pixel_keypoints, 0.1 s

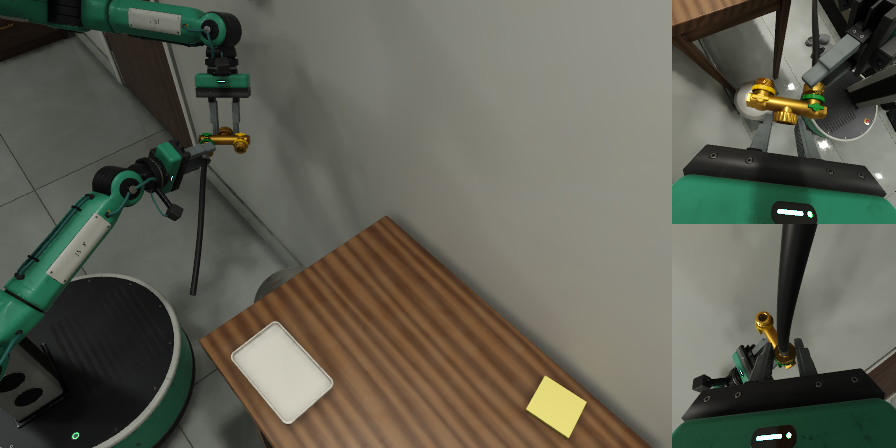R -278 -150 1104, 61 -38 69, -44 57 70, 31. L -244 -209 1146, -1 94 34, -100 0 -4, 33. Camera 891, 0 -62 -78

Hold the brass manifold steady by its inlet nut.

R324416494373386505367402495 L387276500382359500399359500
